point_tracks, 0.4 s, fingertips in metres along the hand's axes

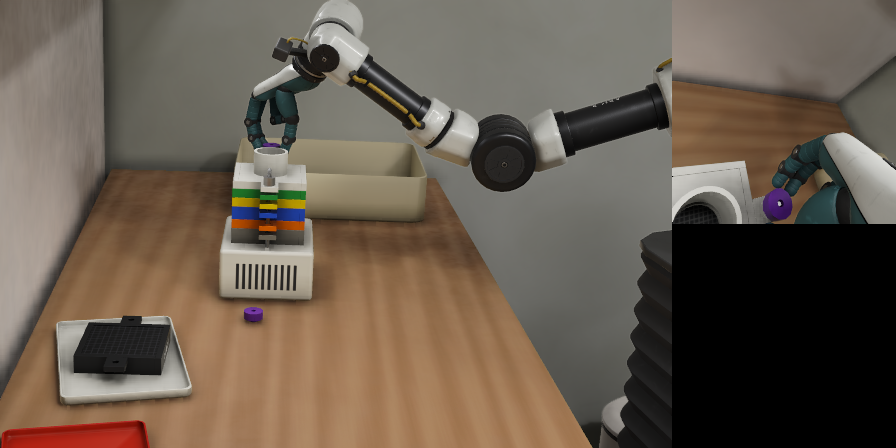R -100 -126 1779, -5 96 29, -78 -22 58, 32, tips 15 24 124, 24 70 125, 6 71 126, -9 41 61, -22 40 56. Base. Camera 623, 5 -95 -30
0: (274.8, 68.6, 1.745)
1: (284.2, 146.7, 1.764)
2: (259.8, 140.9, 1.795)
3 thumb: (0.015, 0.024, 0.124)
4 index: (0.024, 0.070, 0.125)
5 middle: (0.006, 0.071, 0.126)
6 ring: (-0.009, 0.041, 0.061)
7 little: (-0.022, 0.040, 0.056)
base: (0.000, 0.000, 0.000)

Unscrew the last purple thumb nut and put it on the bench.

0: (274.4, 68.6, 1.742)
1: (274.8, 146.8, 1.759)
2: (268.5, 140.6, 1.797)
3 thumb: (0.015, 0.029, 0.124)
4 index: (0.024, 0.064, 0.125)
5 middle: (0.006, 0.064, 0.126)
6 ring: (-0.009, 0.040, 0.066)
7 little: (-0.021, 0.039, 0.060)
